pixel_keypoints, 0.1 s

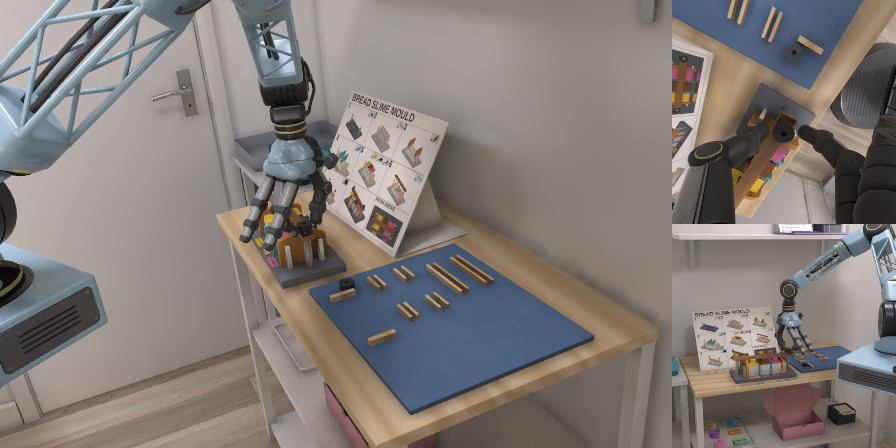R -63 -7 1241, 11 90 42, -66 38 -64, 38, tips 0 -32 176, 30 122 159, 0 30 178, -30 124 157. Camera 633, -11 -90 -42

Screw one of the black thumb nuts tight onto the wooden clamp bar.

R459408501472483507461504493t500500500i500504496m500500500r500499500
